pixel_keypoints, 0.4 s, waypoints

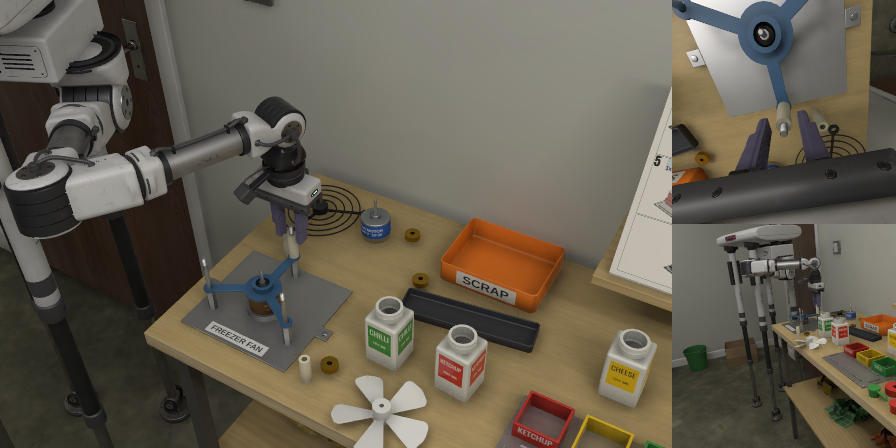R -77 14 1373, 5 76 64, -84 -32 44, 32. Base. Camera 998, -5 -76 -64

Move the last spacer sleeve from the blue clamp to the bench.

R450439508466527508445514506 B500500500
